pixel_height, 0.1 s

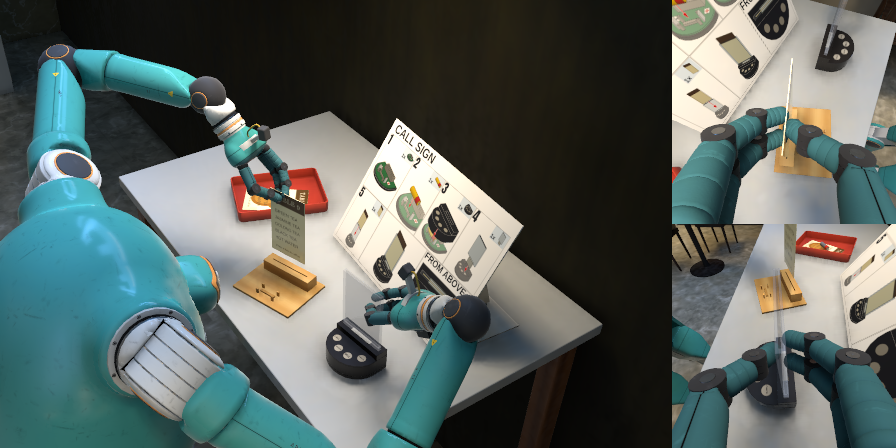R 89 983 1048, -53 52 67, 78 -2 63, 1, tips 0 -11 145, 12 7 146, -12 7 146. L -97 929 1304, 58 74 -34, -56 7 -82, 0, tips 0 8 144, 12 -4 146, -12 -4 146. Base. Camera 1134, 1 61 79, 100 -2 0

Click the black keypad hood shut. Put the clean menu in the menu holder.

R376305151500500500499t500527483i500480489m500478488 L277192209t500476485i500520489m500521488 B500500500
